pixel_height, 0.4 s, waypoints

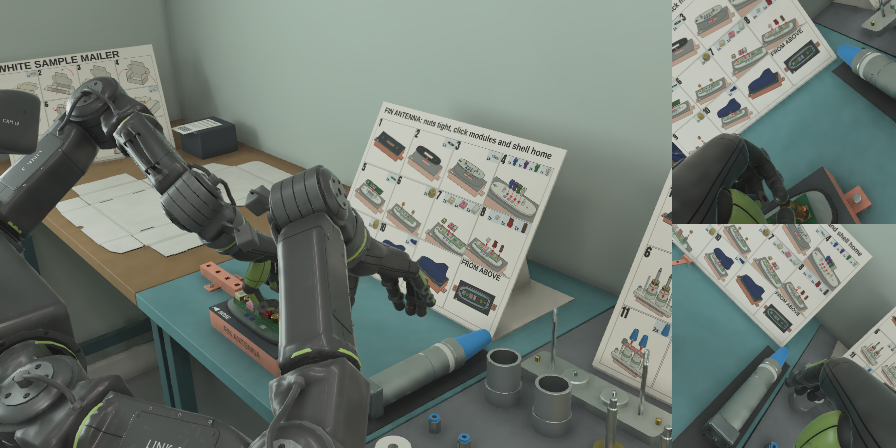R 15 489 824, 0 100 1, 69 -1 73, 96, tips 15 -12 123, 21 106 124, 4 106 125, -13 107 122, -28 104 102. L -113 561 1000, 2 100 0, -80 1 -60, 0, tips 17 -35 106, 20 -53 105, 7 -44 71, -10 -40 63, -21 -39 57. Base. Camera 641, -2 40 92, 100 6 0

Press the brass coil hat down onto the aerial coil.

R372322152t500500500 L279298096500500500500t501497498i500503501m500500498r500499497l500499499 B500500500
